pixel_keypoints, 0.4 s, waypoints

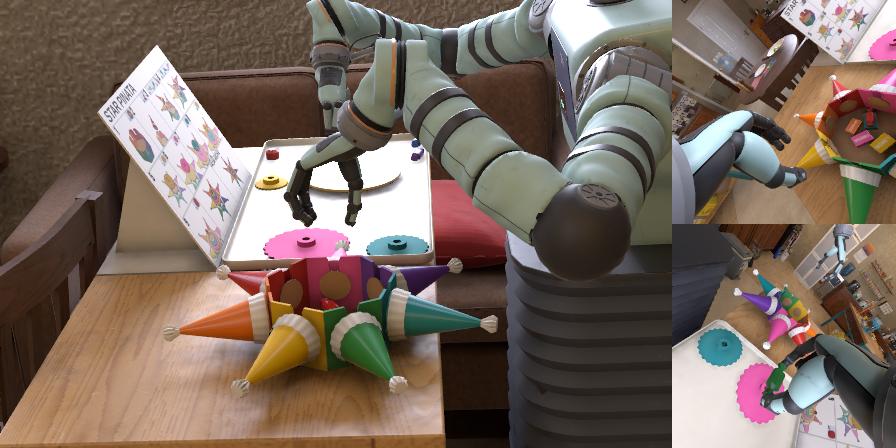R 4 -134 1781, 7 92 39, -16 40 -90, 27, tips 13 12 104, 13 66 105, 5 38 53. L -7 -10 1325, 6 92 38, 95 6 -31, 36, tips 13 -15 105, 18 -64 105, 3 -64 105. Base. Camera 716, -7 -92 -38

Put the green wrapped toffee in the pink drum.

R474288418483401416477411423t501514498i502486497m500500501 L486342500515489500470485500t500501500m500500500 B500500500
